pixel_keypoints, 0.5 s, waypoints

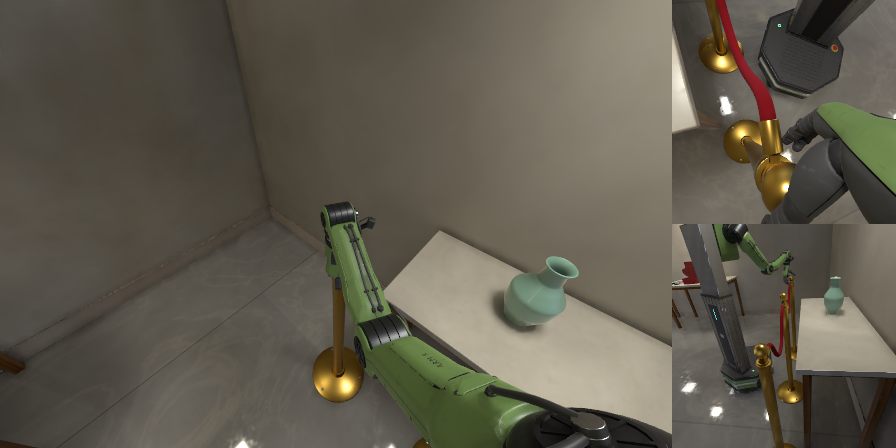R 19 124 778, 2 19 98, -5 98 -19, 96, tips 15 -9 124, 23 103 125, 7 102 125, -10 40 66. Base. Camera 1547, 0 -74 -67

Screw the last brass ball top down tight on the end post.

R508557501505533500506586502t500500500i501500500m500499501r500499500 B500500500
